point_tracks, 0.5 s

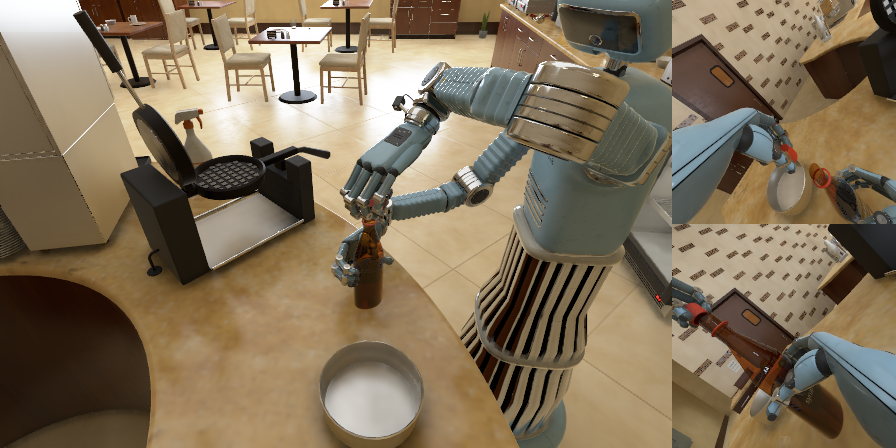R 78 97 854, 50 51 -70, -87 32 -39, 74, tips 16 43 128, 25 133 127, 6 133 128, -11 134 123, -28 132 107. L 65 -37 713, 2 80 60, 76 -40 51, 22, tips 17 -74 128, 25 -112 127, 7 -113 127, -11 -107 122, -27 -110 106. Camera 704, -3 -80 -60
0: (342.2, 237.5, 0.939)
1: (386.2, 258.5, 0.872)
2: (351.8, 273.4, 0.836)
3: (0.016, 0.043, 0.128)
4: (0.025, 0.133, 0.127)
5: (0.006, 0.133, 0.128)
6: (-0.011, 0.134, 0.123)
7: (-0.028, 0.132, 0.107)
10: (371.6, 144.3, 0.641)
11: (377.4, 199.0, 0.724)
12: (361.4, 207.5, 0.702)
13: (0.017, -0.074, 0.128)
14: (0.025, -0.112, 0.127)
15: (0.007, -0.113, 0.127)
16: (-0.011, -0.107, 0.122)
17: (-0.027, -0.110, 0.106)

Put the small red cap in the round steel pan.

0: (341.8, 237.3, 0.939)
1: (391.2, 255.9, 0.879)
2: (345.4, 275.8, 0.831)
3: (0.016, 0.028, 0.126)
4: (0.025, 0.149, 0.127)
5: (0.006, 0.149, 0.127)
6: (-0.011, 0.148, 0.122)
7: (-0.028, 0.152, 0.106)
10: (369.3, 197.5, 0.570)
11: (373.6, 254.0, 0.647)
12: (360.6, 260.3, 0.635)
13: (0.019, -0.091, 0.122)
14: (0.023, -0.098, 0.124)
15: (0.007, -0.104, 0.125)
16: (-0.011, -0.108, 0.122)
